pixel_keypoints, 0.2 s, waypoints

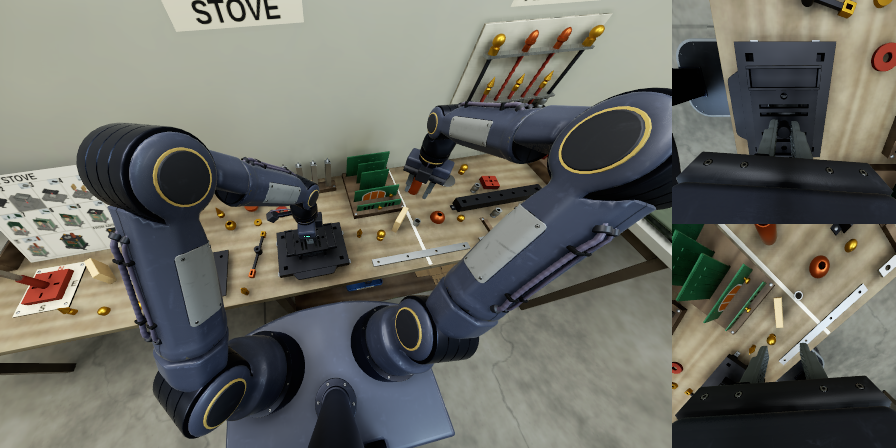R 242 -100 671, 0 53 85, 86 43 -27, 44. L -84 42 721, 0 53 85, -11 -84 53, 17. Base. Camera 755, 0 -53 -85

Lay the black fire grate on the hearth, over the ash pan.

R594402500 L469487502473513495472521508 B500500500
